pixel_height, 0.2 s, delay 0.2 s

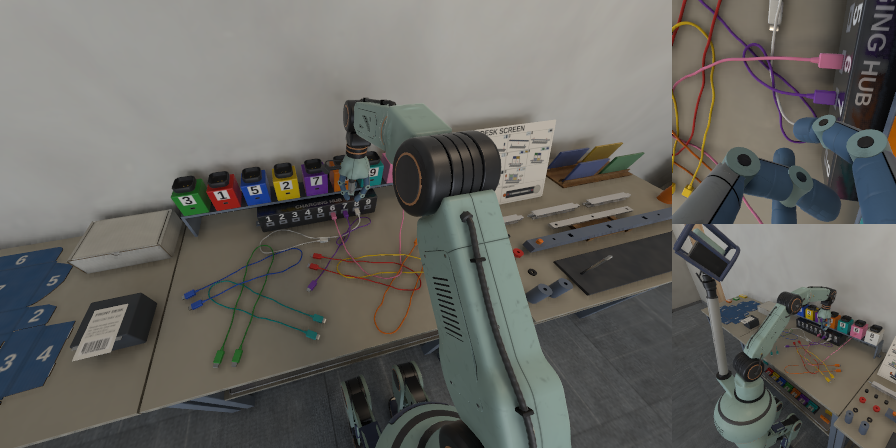R 51 493 546, -4 99 -14, 23 14 96, 26, tips 0 28 102, 15 9 146, -15 9 146. Base. Camera 644, 0 75 66, 100 0 0

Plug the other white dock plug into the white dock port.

R340204141494423499499t500500500i501501500m500500500 B500500500
